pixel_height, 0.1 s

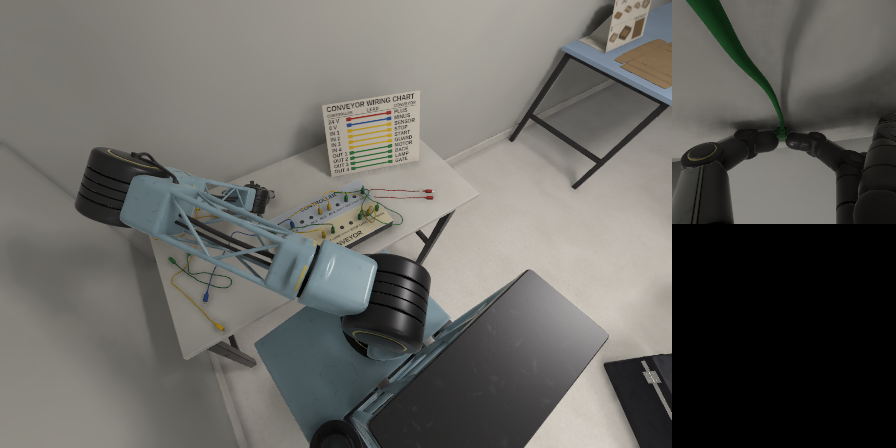R -347 964 748, -27 73 62, -95 -12 -27, 7, tips 0 -19 156, 30 122 160, 0 12 158, -30 115 165. Base. Head -37 58. Camera 972, 0 85 53, 100 0 0

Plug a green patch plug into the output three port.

R254196001501500497493t500513494i500490508m500480488r500492505 B500500500
